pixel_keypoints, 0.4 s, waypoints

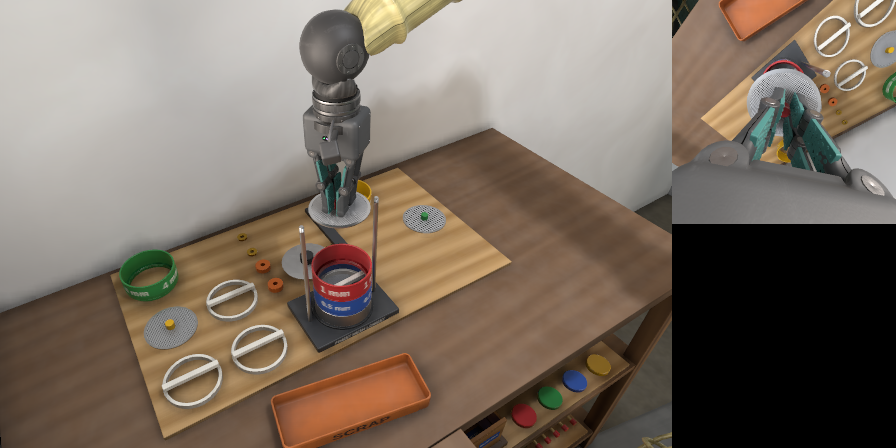R 5 -41 767, 3 76 65, -91 -25 32, 10. Base. Camera 748, -3 -76 -65

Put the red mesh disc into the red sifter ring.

R502445594509534587498529582 B500500500
